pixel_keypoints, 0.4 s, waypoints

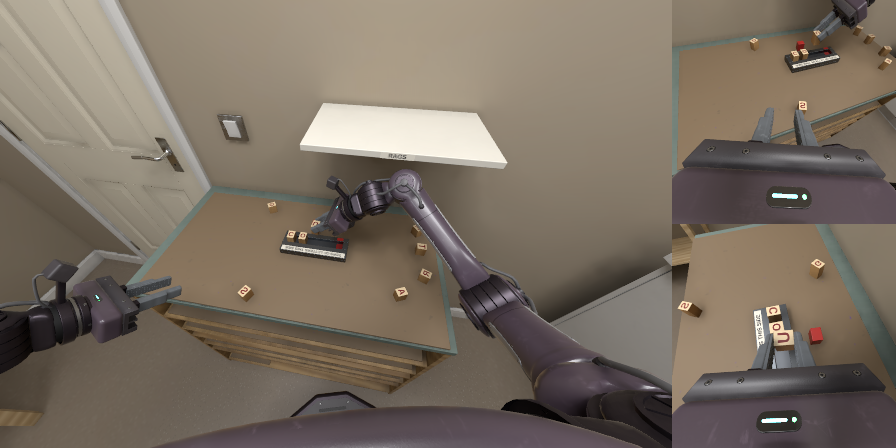R -54 2 671, -70 30 65, 30 -71 64, 27. L -347 131 466, 46 -11 88, 82 42 -38, 29. Base. Camera 1479, 0 -68 -74

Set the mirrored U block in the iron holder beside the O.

R505487536475517525478504517 L251632499 B500500500
